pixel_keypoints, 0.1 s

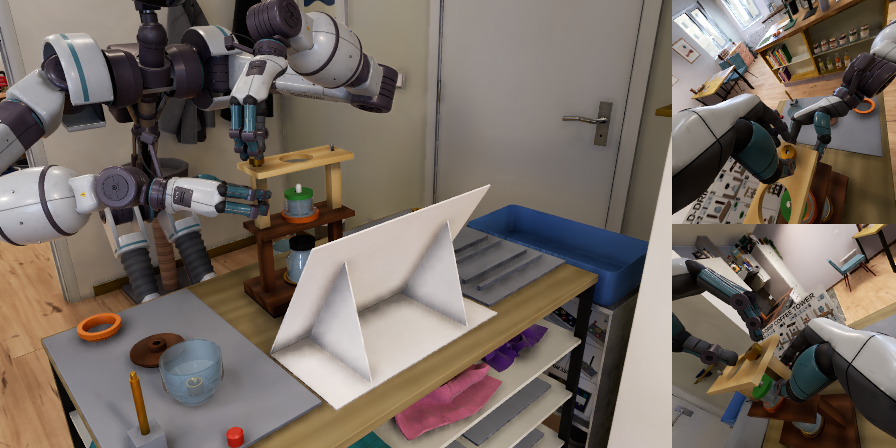R -157 -57 1060, 79 0 61, 58 29 -76, 22, tips 21 36 154, 29 79 154, 4 79 154. L -154 -148 1030, 5 92 38, 20 -38 90, 33, tips 23 -32 152, 34 -85 154, 8 -84 153. Base. Camera 588, -3 -93 -38

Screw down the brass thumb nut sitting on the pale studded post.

R361453499413452501424461497t500497499i499503500m500504500 L408269523420357524409367519t499503500i500497500m501496501 B500500500
